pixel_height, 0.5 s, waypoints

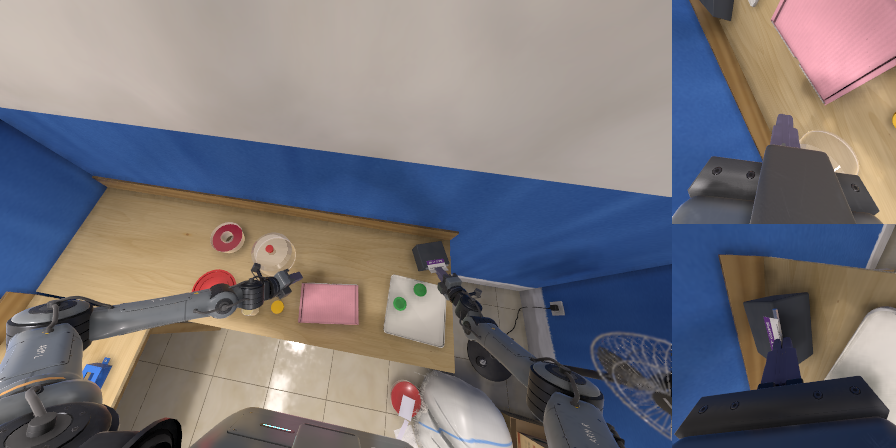R 443 960 208, -8 62 78, 14 78 -61, 0. L -141 837 160, 51 77 40, -64 64 -42, 0. Base. Head 10 66. Camera 1046, 0 91 41, 100 0 0

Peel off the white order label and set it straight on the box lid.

R440269089498499517499 L297275209 B500500500 E500500
